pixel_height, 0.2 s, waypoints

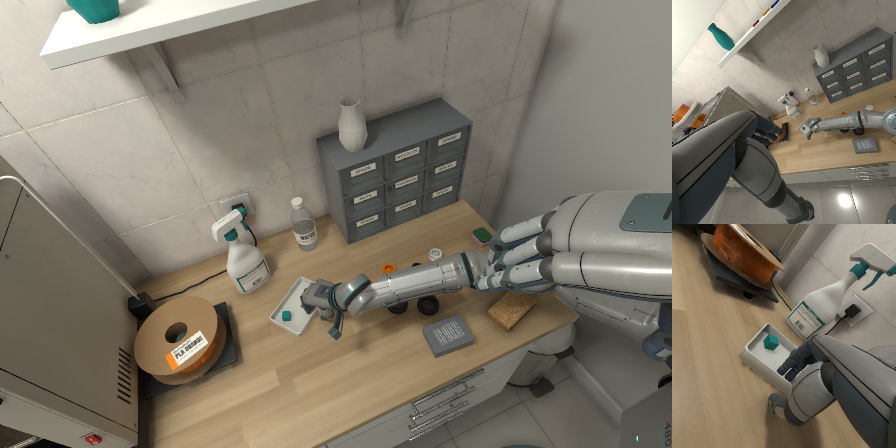R -153 842 466, -14 99 10, -85 -17 51, 28, tips 15 26 122, 21 69 123, 4 69 122, -12 70 119, -27 71 108. L 154 264 146, 0 100 0, 73 0 -69, 93, tips 15 10 122, 21 -103 119, 4 -105 123, -13 -106 119, -28 -102 98. Camera 861, -9 73 68, 99 12 0

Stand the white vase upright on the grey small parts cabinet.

R315311022500500500501t500500501i500501500m500500500r500500500l500500500 L570297596
